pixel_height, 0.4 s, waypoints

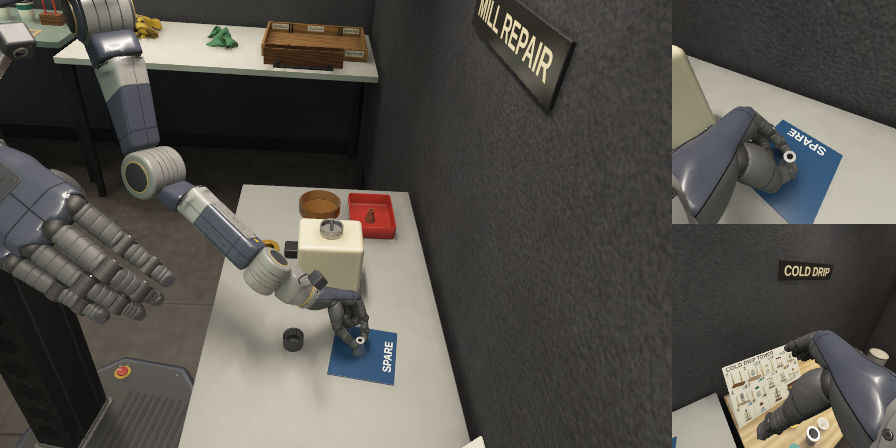R -158 298 330, 60 78 16, 58 -28 -77, 96, tips 15 -12 123, 21 106 124, 4 106 125, -13 107 122, -28 104 102. L 99 763 640, 45 77 -45, -71 0 -71, 4, tips 15 -32 124, 16 -58 125, 7 -44 69, -10 -40 61, -21 -40 56. Base. Camera 800, 4 60 80, 100 -7 0

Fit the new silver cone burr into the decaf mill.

R135257502500500500500 L359329061500500500496t501487496i502513495m500500496r500500496l500499497 B500500500
